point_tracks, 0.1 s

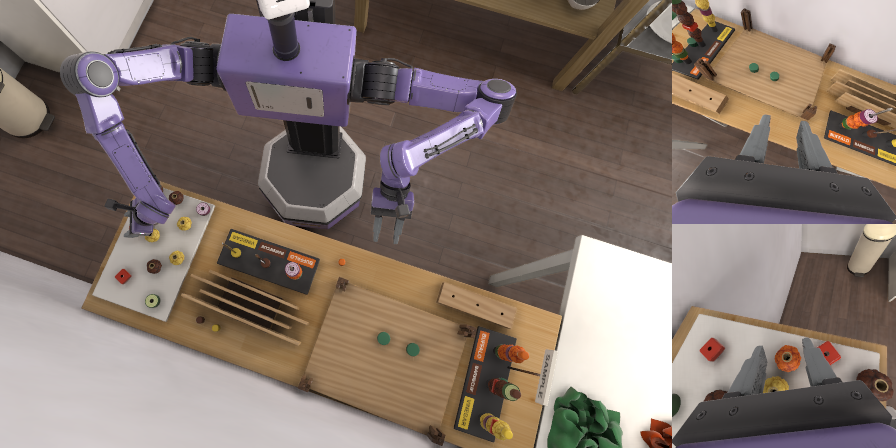R -601 2 1263, -66 22 72, -8 -97 22, 51. L 124 30 1075, -8 82 57, -99 -12 3, 39. Base. Camera 1303, 0 -23 -97
0: (143.4, 214.2, 1.176)
1: (129.0, 235.6, 1.255)
2: (129.7, 212.1, 1.271)
10: (392.6, 193.7, 1.006)
11: (373.4, 233.7, 1.076)
12: (396.8, 236.5, 1.074)
base: (0.000, 0.000, 0.000)

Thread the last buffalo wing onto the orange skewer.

0: (142.6, 214.2, 1.181)
1: (128.0, 235.6, 1.259)
2: (128.7, 212.2, 1.275)
10: (392.8, 193.6, 1.006)
11: (373.5, 233.6, 1.076)
12: (397.0, 236.3, 1.074)
